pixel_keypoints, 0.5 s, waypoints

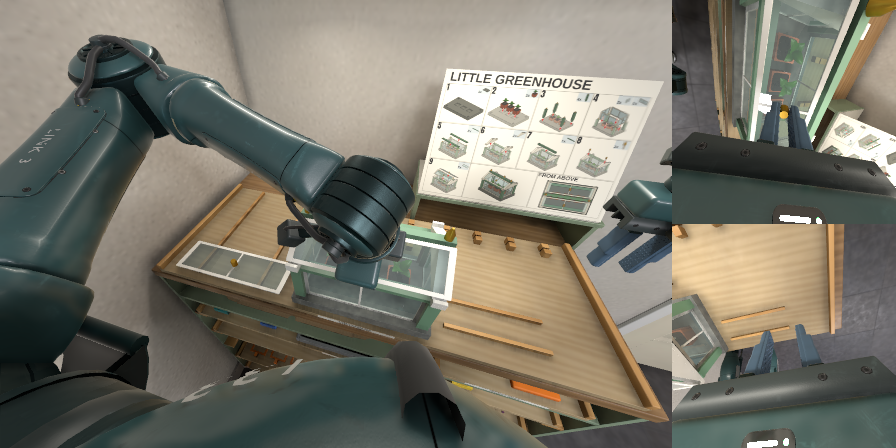R 419 54 353, 0 72 70, 96 19 -20, 32. L 50 47 378, 14 29 95, 24 -94 25, 13. Base. Camera 491, 0 -72 -70

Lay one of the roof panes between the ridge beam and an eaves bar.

R857457500 L528518534531535519529553527 B500500500
